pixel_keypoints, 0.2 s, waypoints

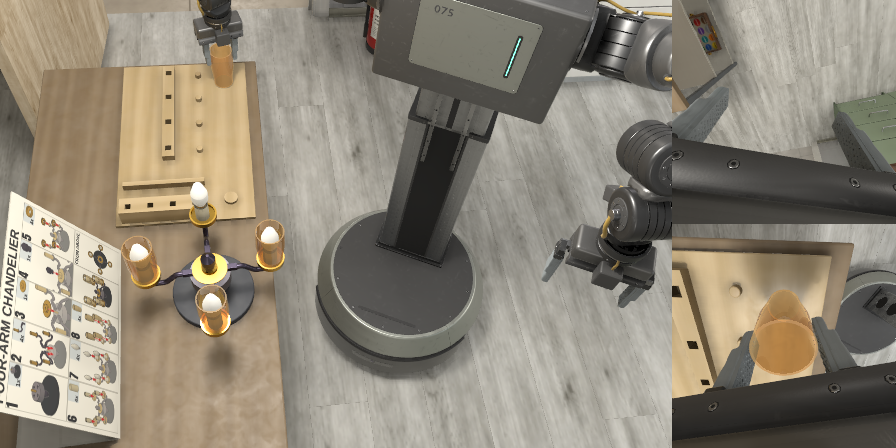R -292 -426 1741, -7 53 85, 93 -28 25, 57. L 388 96 1061, -6 53 85, 94 32 -13, 110. Base. Camera 1369, 6 -53 -85

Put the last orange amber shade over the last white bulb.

R380179484371241485398232484 L778533500 B500500500
